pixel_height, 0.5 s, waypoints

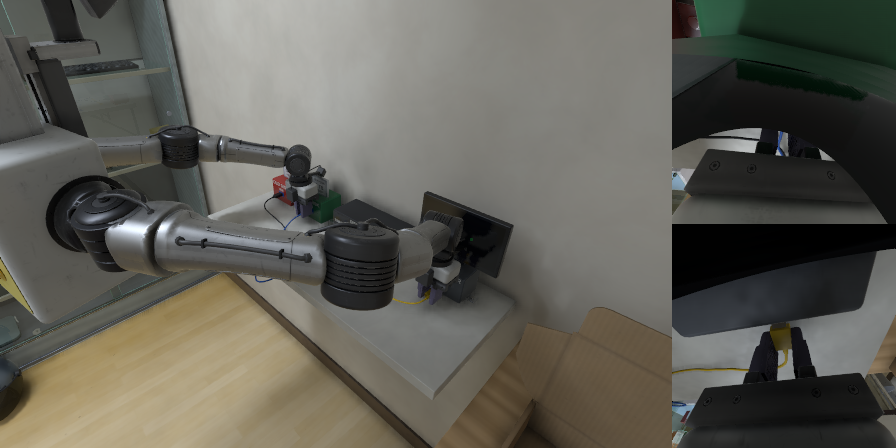R 217 599 647, 0 100 0, 69 0 -73, 20. L -102 597 1021, 4 100 4, 69 0 -72, 15. Base. Camera 637, 0 53 85, 100 0 0

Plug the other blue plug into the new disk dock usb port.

R430291039500500500480 L305209040501500499485 B500500500
